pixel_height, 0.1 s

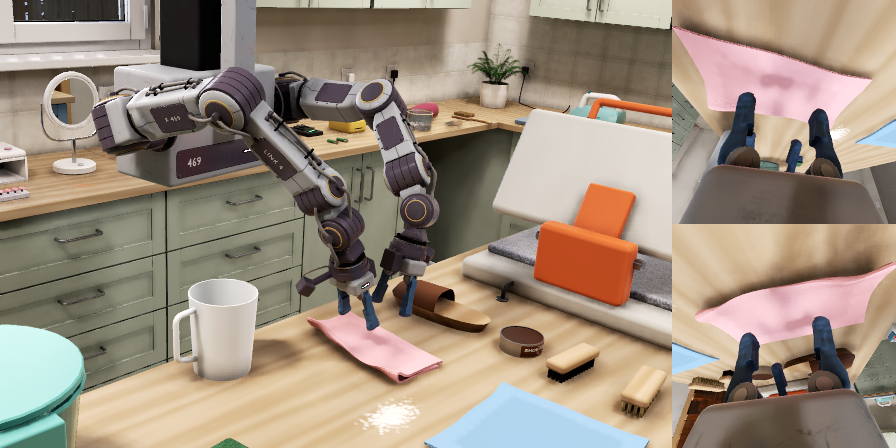R 74 588 1288, 22 96 19, -64 0 77, 60. L 137 588 1347, -22 96 -19, 64 0 -77, 60. Base. Camera 671, 2 31 95, 100 -6 0

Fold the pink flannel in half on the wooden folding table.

R356333045500498500500 L389320044500498500500 B500500500
